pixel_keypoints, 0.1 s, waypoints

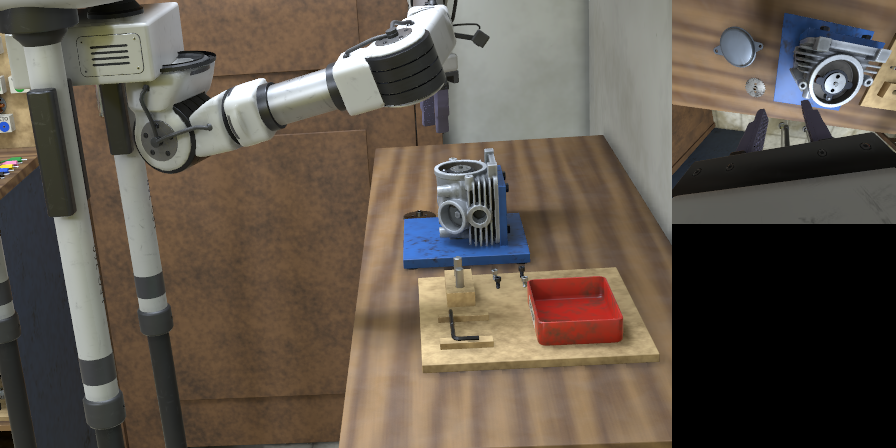R 167 -172 1883, 9 94 32, 32 28 -91, 47. Base. Camera 657, -8 -94 -32

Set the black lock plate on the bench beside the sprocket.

R603246484596348484617360485 B500500500
